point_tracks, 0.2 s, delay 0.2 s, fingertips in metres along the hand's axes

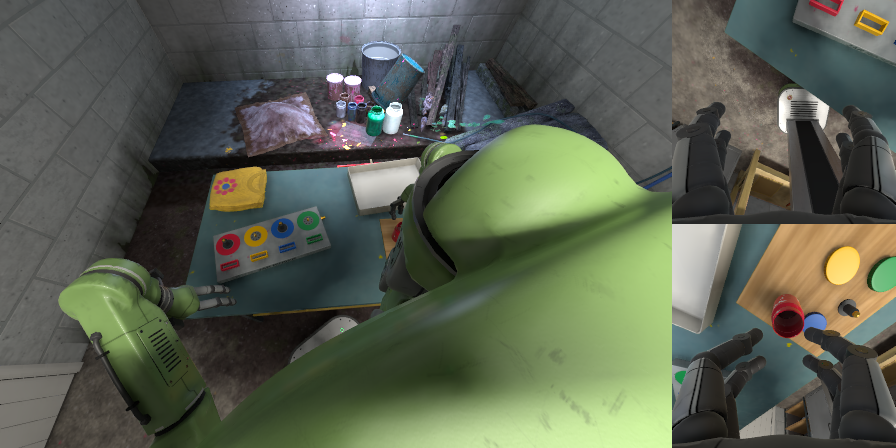R 235 -14 761, -11 58 81, 69 63 -36, 46, tips 19 -31 146, 18 31 146, -18 30 146, -18 -31 146. L -332 222 548, 0 49 87, 80 -52 30, 126, tips 18 74 147, 18 -74 147, -18 -74 147, -18 74 147. Base. Head -37 60. Camera 800, 0 -49 -87
0: (418.5, 194.6, 0.665)
1: (396.4, 212.8, 0.773)
2: (411.8, 224.9, 0.750)
3 thumb: (0.019, -0.031, 0.146)
4 index: (0.018, 0.031, 0.146)
5 middle: (-0.018, 0.030, 0.146)
6 ring: (-0.018, -0.031, 0.146)
10: (167.3, 305.3, 0.443)
11: (227.4, 295.3, 0.569)
12: (168.9, 333.8, 0.526)
13 thumb: (0.018, 0.074, 0.147)
14 index: (0.018, -0.074, 0.147)
15 middle: (-0.018, -0.074, 0.147)
16 ring: (-0.018, 0.074, 0.147)
base: (0.000, 0.000, 0.000)
head: (-0.646, 1.056)

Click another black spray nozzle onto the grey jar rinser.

0: (439.1, 224.6, 0.651)
1: (414.6, 238.5, 0.761)
2: (433.3, 247.9, 0.745)
5 middle: (-0.018, 0.031, 0.146)
6 ring: (-0.018, -0.030, 0.146)
10: (167.0, 305.7, 0.443)
11: (227.2, 295.6, 0.569)
12: (168.6, 334.2, 0.526)
